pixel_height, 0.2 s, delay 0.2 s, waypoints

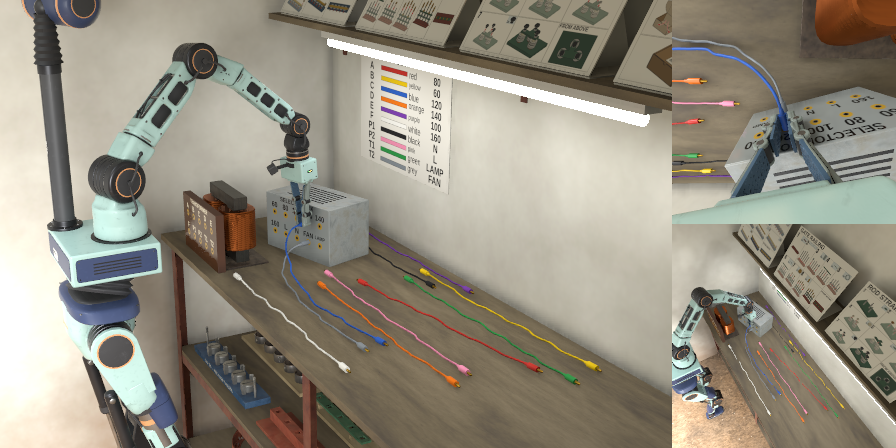R -100 835 2576, 6 100 5, -68 1 73, 13. Base. Camera 966, 0 31 95, 100 1 0

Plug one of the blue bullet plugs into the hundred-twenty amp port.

R302218131501500500512 B500500500
